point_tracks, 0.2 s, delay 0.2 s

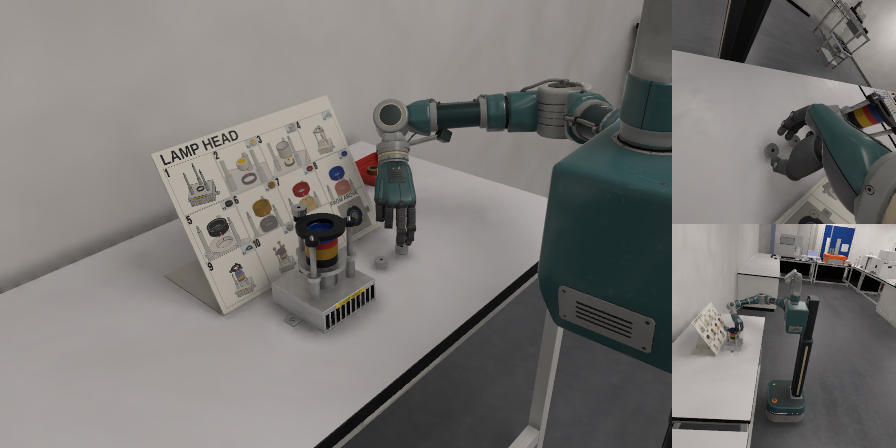R 131 17 1195, 3 88 47, 2 47 -88, 35, tips 15 22 124, 24 72 125, 6 72 125, -10 40 66, -21 39 60. Base. Camera 643, -4 -88 -48
0: (403.3, 175.9, 1.138)
1: (400.1, 225.1, 1.219)
2: (403.2, 238.8, 1.171)
3: (0.015, 0.022, 0.124)
4: (0.024, 0.072, 0.125)
5: (0.006, 0.072, 0.125)
6: (-0.010, 0.040, 0.066)
7: (-0.021, 0.039, 0.060)
base: (0.000, 0.000, 0.000)

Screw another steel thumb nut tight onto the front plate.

0: (403.5, 176.7, 1.138)
1: (400.0, 225.6, 1.220)
2: (403.4, 239.5, 1.172)
3: (0.014, 0.022, 0.124)
base: (0.000, 0.000, -0.001)
